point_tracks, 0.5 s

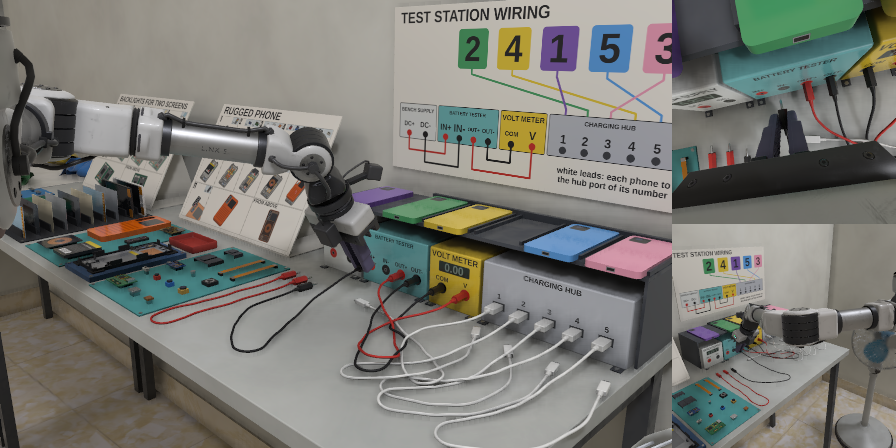R 44 63 1059, 37 74 57, 69 19 -70, 11. Camera 407, -1 -96 -27
0: (334.4, 206.8, 0.991)
1: (354.7, 258.8, 1.070)
2: (368.2, 263.2, 1.048)

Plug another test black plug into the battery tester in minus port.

0: (343.3, 214.0, 0.998)
1: (365.4, 265.8, 1.073)
2: (374.2, 268.6, 1.059)
